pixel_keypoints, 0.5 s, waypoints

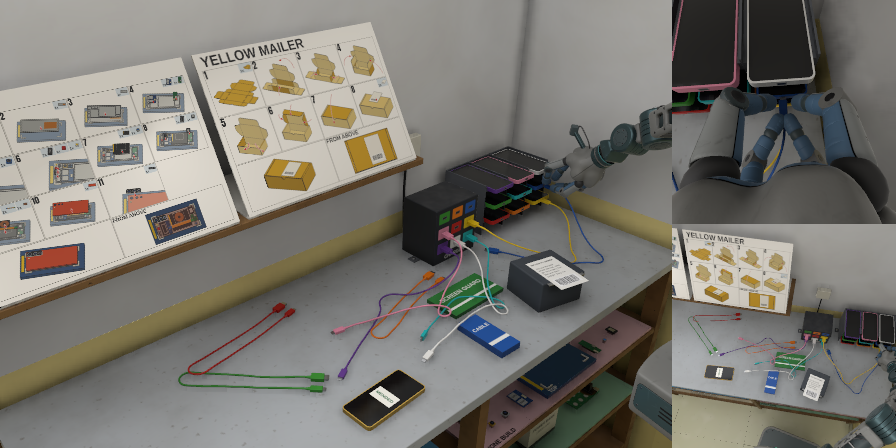R 592 -107 1779, -40 35 84, 87 44 23, 17, tips 0 -27 157, 26 0 158, 0 10 156, -10 0 156. Base. Camera 854, -1 -88 -47

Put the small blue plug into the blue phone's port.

R746410503711435504717441502t500500500i500500500m500485491r515500491 B500500500
